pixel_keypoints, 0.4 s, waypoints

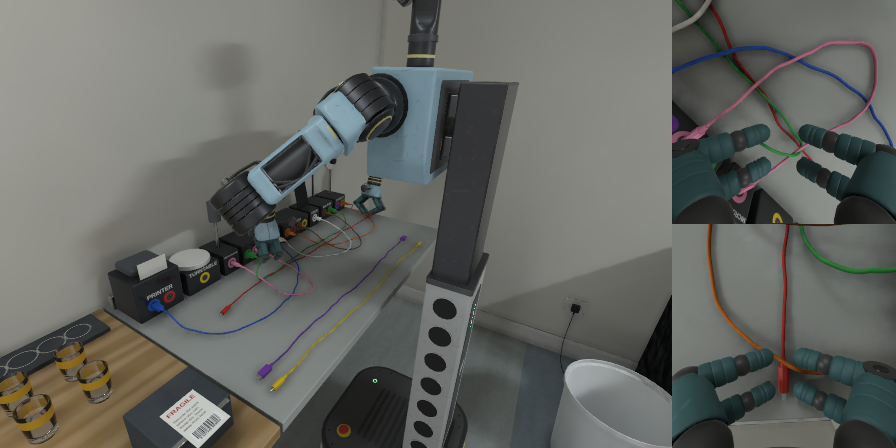R 133 -35 1481, -20 97 12, -82 -23 53, 17, tips 19 -16 109, 19 16 109, -19 17 109, -19 -16 109. L -197 109 1021, 1 92 40, 39 37 -84, 23, tips 19 20 109, 19 -20 109, -19 -20 109, -19 20 109. Base. Camera 566, 2 -92 -40

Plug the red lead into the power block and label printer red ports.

R537449513532491507527488502t500506500i500494499m500494499r500505500 L402528399412589416404582399t500500500i500500500m500500500r500500500 B500500500
